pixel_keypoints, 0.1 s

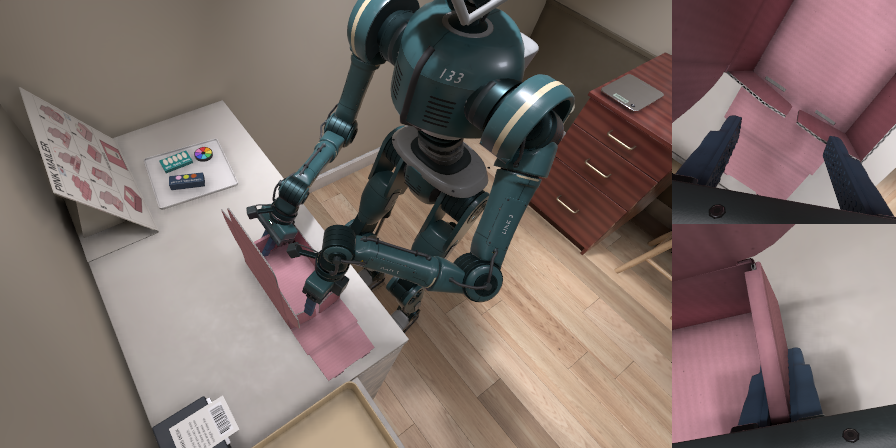R -196 70 1111, -45 72 53, -58 -69 44, 9. L -38 171 941, -21 63 75, 55 -56 62, 70. Base. Camera 977, 5 -58 -81

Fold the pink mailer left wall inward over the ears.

R442488502427539504423531501 L498577492493593498479644489 B500500500
